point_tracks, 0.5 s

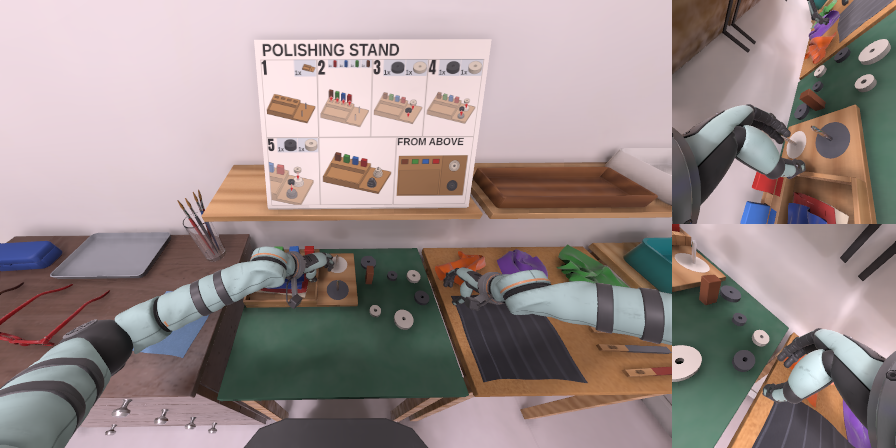R 306 181 593, -14 71 69, -1 -70 72, 37, tips 12 14 105, 18 64 105, 3 64 105. L -41 139 634, 11 56 82, -75 59 -30, 37, tips 13 -14 105, 18 -64 105, 3 -64 105. Base. Head 0 37. Camera 641, 0 -72 -70
0: (477.0, 264.9, 0.511)
1: (454.9, 301.6, 0.573)
2: (446.8, 281.9, 0.614)
3: (0.012, 0.014, 0.105)
4: (0.018, 0.064, 0.105)
5: (0.003, 0.064, 0.105)
10: (312.5, 253.3, 0.535)
11: (312.8, 278.8, 0.625)
12: (328.2, 265.8, 0.642)
13: (0.013, -0.014, 0.105)
14: (0.018, -0.064, 0.105)
15: (0.003, -0.064, 0.105)
base: (0.000, 0.000, 0.000)
head: (-0.002, 0.650)

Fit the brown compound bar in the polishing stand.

0: (477.1, 265.0, 0.511)
1: (455.0, 301.7, 0.572)
2: (446.8, 281.8, 0.614)
4: (0.017, 0.064, 0.105)
5: (0.003, 0.063, 0.105)
10: (333.7, 252.6, 0.542)
11: (331.6, 276.0, 0.636)
12: (349.5, 267.5, 0.642)
